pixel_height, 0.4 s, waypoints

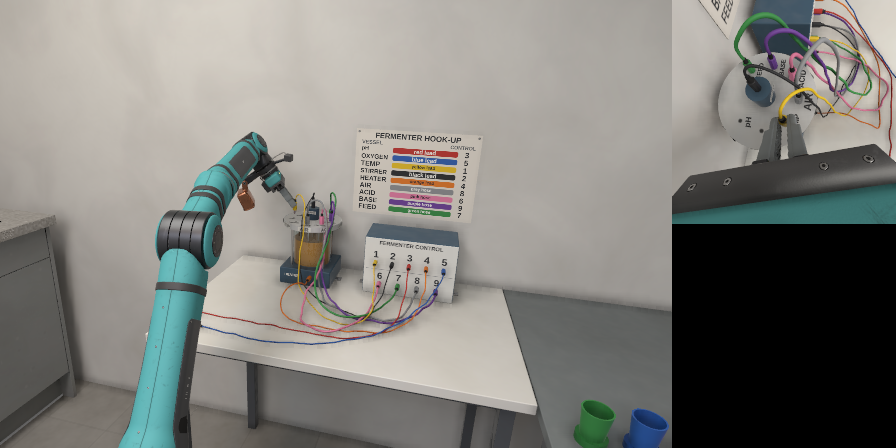R -132 367 1401, 59 80 7, 11 0 -99, 10. Camera 652, 1 30 95, 100 -4 0

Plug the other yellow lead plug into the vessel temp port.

R293206269500500497490
